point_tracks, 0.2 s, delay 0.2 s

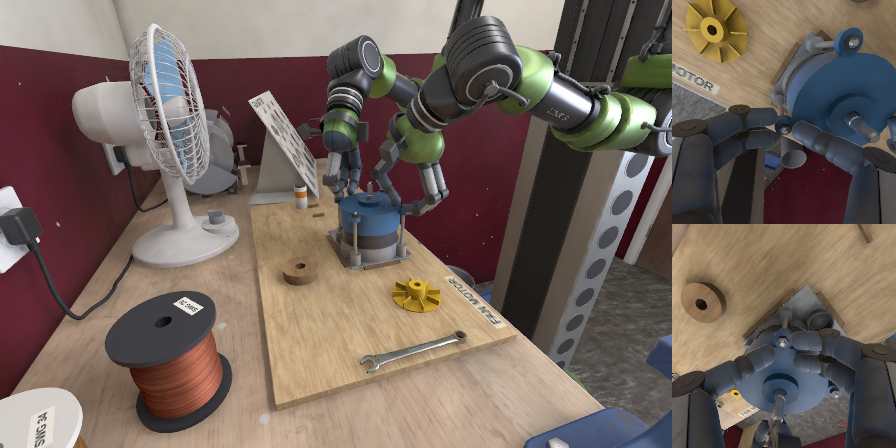R 12 -52 585, 1 92 39, 35 -37 86, 14, tips 0 -16 130, 12 15 131, -12 15 131. L 112 -26 529, -5 86 51, -71 -38 59, 14, tips 0 16 129, 12 -14 130, -12 -16 131. Base. Camera 322, -3 -90 -44
0: (340.7, 128.3, 0.539)
1: (338.1, 198.0, 0.571)
2: (344.2, 192.6, 0.600)
3: (0.000, -0.016, 0.130)
4: (0.012, 0.015, 0.131)
5: (-0.012, 0.015, 0.131)
10: (413.8, 136.1, 0.468)
11: (393.3, 204.1, 0.539)
12: (410.1, 211.2, 0.519)
13: (0.000, 0.016, 0.129)
14: (0.012, -0.014, 0.130)
15: (-0.012, -0.016, 0.131)
base: (0.000, 0.000, 0.000)

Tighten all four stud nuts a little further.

0: (340.8, 128.3, 0.539)
1: (338.1, 198.0, 0.571)
2: (344.3, 192.6, 0.600)
3: (0.000, -0.017, 0.130)
10: (414.8, 134.7, 0.470)
11: (394.9, 205.4, 0.531)
12: (408.8, 208.9, 0.522)
13: (0.000, 0.008, 0.126)
14: (0.012, -0.008, 0.128)
15: (-0.012, -0.010, 0.128)
